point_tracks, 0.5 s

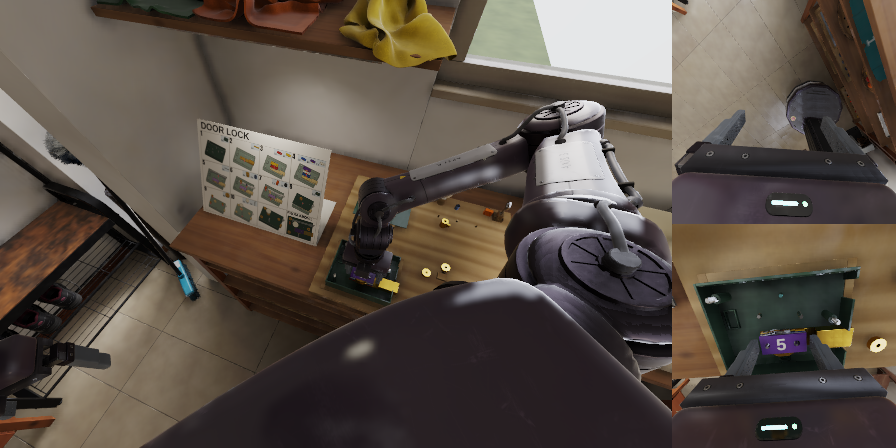R 75 137 686, 0 57 82, 94 28 -19, 73. L -409 234 364, 0 57 82, 86 -42 28, 110. Base. Head -30 56. Camera 697, 0 -56 -83
0: (367.2, 252.5, 0.587)
1: (346.4, 267.7, 0.695)
2: (379.0, 278.5, 0.677)
10: (-51.3, 379.5, 0.265)
11: (104.0, 358.2, 0.383)
12: (-2.0, 411.7, 0.346)
base: (0.000, 0.000, 0.000)
head: (-0.527, 0.969)

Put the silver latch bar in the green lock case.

0: (384.4, 252.7, 0.565)
1: (368.4, 271.0, 0.669)
2: (385.6, 276.7, 0.660)
10: (-51.5, 379.3, 0.266)
11: (103.8, 358.2, 0.383)
12: (-2.2, 411.6, 0.346)
head: (-0.525, 0.969)
